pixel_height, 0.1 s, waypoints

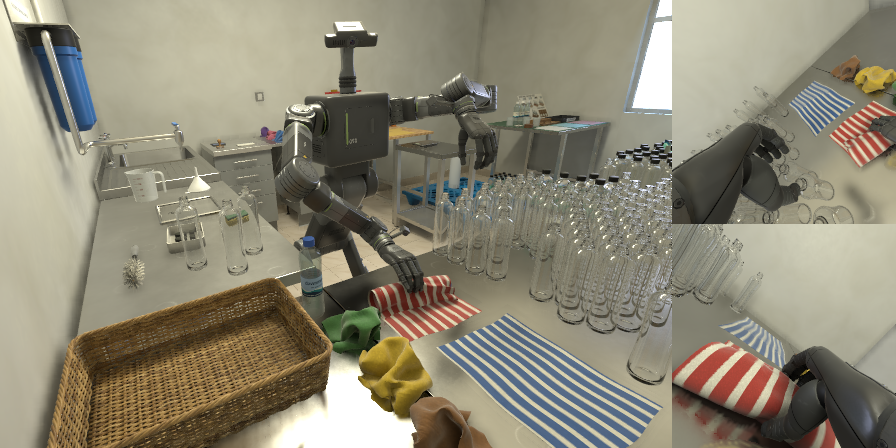R 195 559 868, 23 84 -49, 37 -54 -76, 56, tips 16 -1 124, 21 71 125, 4 70 125, -13 68 121, -28 88 110. L 377 242 1014, 0 100 0, -38 0 93, 45, tips 15 -17 124, 21 -77 125, 4 -77 125, -13 -77 121, -28 -79 110. Base. Camera 604, -2 38 93, 100 4 0

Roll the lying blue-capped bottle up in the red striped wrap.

R412287046502500500487t500533498i500488497m501494498r501498500l500501500 L470162363500500500499t500500500i500501500m500500500r500501500l500500500 B500500500
